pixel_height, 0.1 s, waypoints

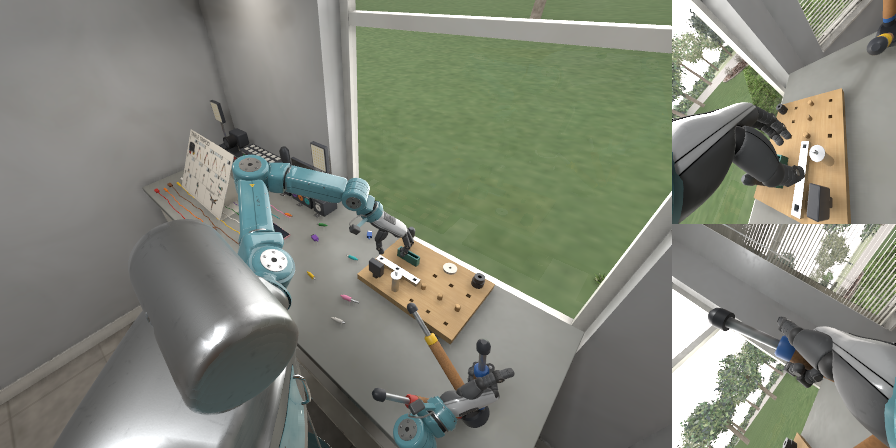R 265 650 329, 31 -31 90, 93 -10 -36, 0, tips 66 95 79, 22 35 69, 5 36 58. L 125 676 659, 0 100 0, -100 0 9, 46, tips 15 -17 124, 23 -77 125, 6 -77 125. Base. Camera 863, -4 65 76, 100 6 0

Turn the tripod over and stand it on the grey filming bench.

R476346215491499489500t499500500i500502492m500505496 L391250187500500499501t500500500i500500500m500500500 B500500500
